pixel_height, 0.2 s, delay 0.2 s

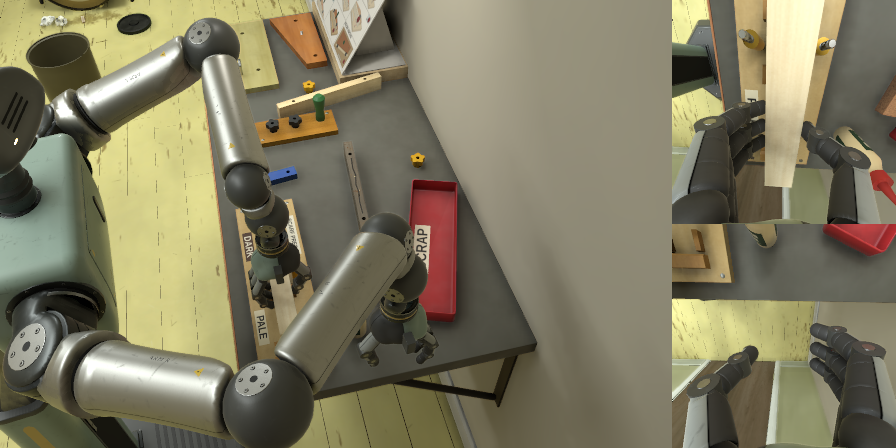R 59 971 532, -1 100 2, 95 0 30, 60, tips 0 -39 145, 23 38 147, 0 38 147, -23 38 147. L -156 1032 709, 0 100 1, 98 0 22, 34, tips 0 26 144, 23 -26 146, 0 -26 146, -23 -26 146. Base. Camera 1132, -4 76 65, 100 5 0

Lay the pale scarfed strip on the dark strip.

R394351161500500500501t500499500m500500500r500500500 L283300069499500500485t500476491i500516496m500516496r500516496 B500500500
